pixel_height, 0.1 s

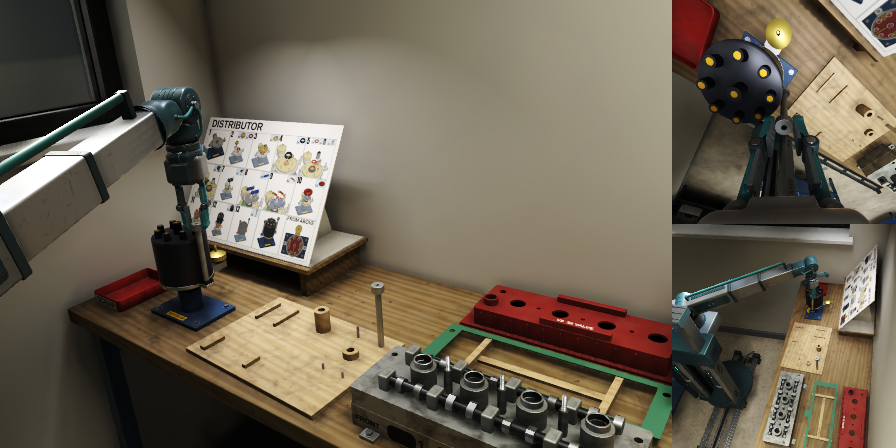R -311 361 1076, 0 100 0, 100 0 -4, 23. Base. Camera 587, -3 34 94, 100 8 0

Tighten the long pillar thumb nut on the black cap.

R195221223500500500490
